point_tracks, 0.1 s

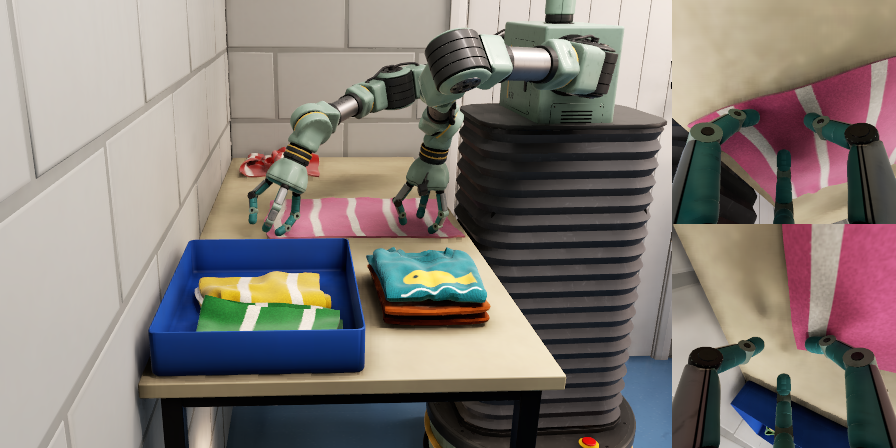R -151 1 1496, -41 91 0, 85 38 -36, 53, tips 0 -34 146, 30 18 147, -29 17 147. L 185 -11 1549, -14 86 49, -96 0 -29, 56, tips 0 34 147, 35 -20 148, -29 -17 146. Base. Camera 506, 1 -95 -31
0: (288.4, 173.2, 1.496)
1: (252.3, 217.2, 1.509)
2: (279.6, 230.0, 1.483)
3: (0.000, -0.034, 0.146)
4: (0.030, 0.018, 0.147)
5: (-0.029, 0.017, 0.147)
10: (428.4, 170.2, 1.490)
11: (401.6, 218.1, 1.538)
12: (432.7, 218.0, 1.560)
13: (0.000, 0.034, 0.147)
14: (0.035, -0.020, 0.148)
15: (-0.029, -0.017, 0.146)
base: (0.000, 0.000, 0.000)

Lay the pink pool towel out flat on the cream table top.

0: (289.6, 163.6, 1.497)
1: (253.1, 207.5, 1.513)
2: (282.4, 220.8, 1.485)
4: (0.036, 0.021, 0.148)
5: (-0.030, 0.017, 0.146)
10: (426.6, 160.2, 1.483)
11: (400.4, 209.3, 1.529)
12: (432.1, 208.7, 1.552)
13: (0.000, 0.035, 0.147)
14: (0.033, -0.020, 0.148)
15: (-0.030, -0.017, 0.146)
